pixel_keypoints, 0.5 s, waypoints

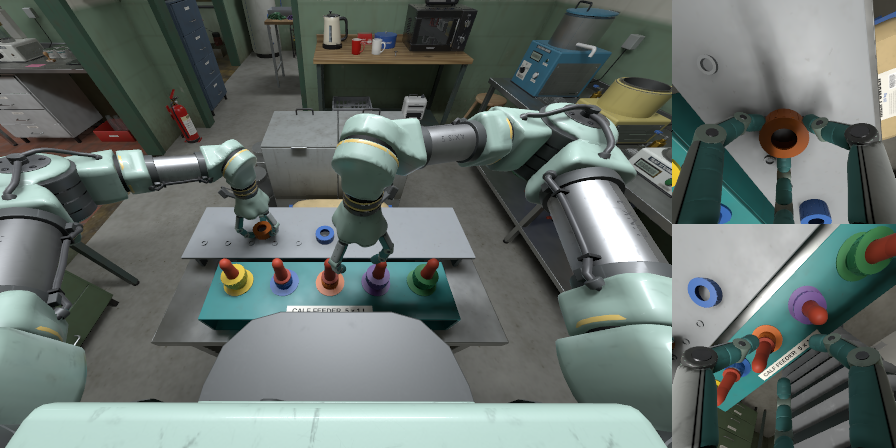R 40 63 464, 0 64 77, 29 74 -61, 65, tips 0 -40 147, 35 20 147, -35 20 147. L -224 14 678, 0 64 77, -13 -76 63, 49, tips 0 32 146, 28 -16 145, -28 -17 145. Base. Head 0 50. Camera 620, 0 -64 -77

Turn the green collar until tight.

R595485499554542448597545553t500500500i500500500m500500500 L410441419422480424424500437t500484495i480511492m519511493 B500500500
